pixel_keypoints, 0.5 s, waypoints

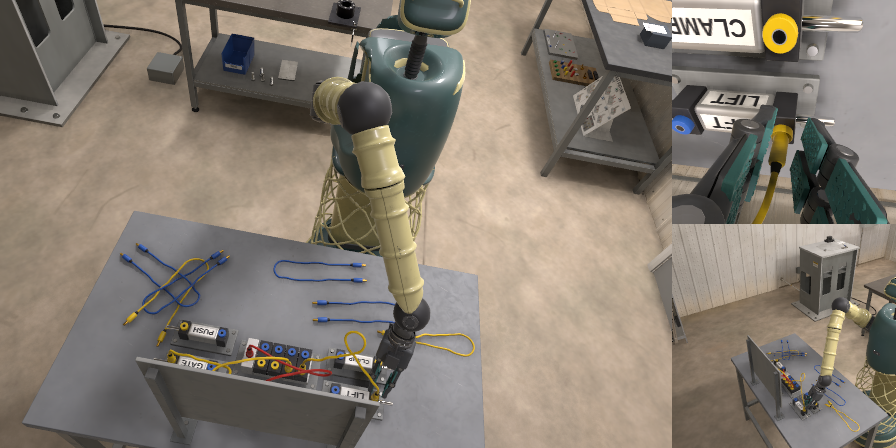R 115 409 1236, -28 86 42, 91 37 -17, 25. Base. Camera 1299, 11 -60 -79

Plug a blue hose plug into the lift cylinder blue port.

R549643498532688511550690519 B500500500
